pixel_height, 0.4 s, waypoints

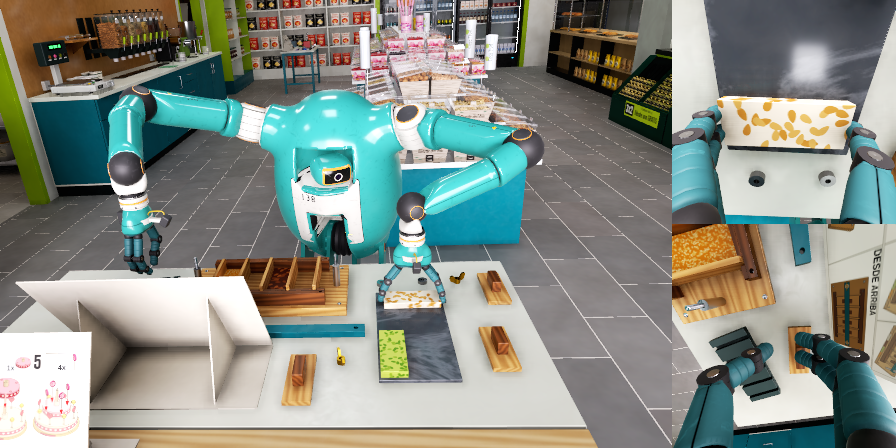R -468 533 1034, 0 100 1, -21 1 -98, 23, tips 0 -21 145, 12 20 147, -12 19 147. L 152 671 1059, 1 100 -1, -100 1 5, 126, tips 0 77 144, 12 -73 147, -12 -73 147. Base. Camera 696, -2 40 91, 100 5 0

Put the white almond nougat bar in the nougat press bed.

R148263163500500500499t500501500i500500500m500501500 L407285053500490500492t500457508i500535507m500533506 B500500500
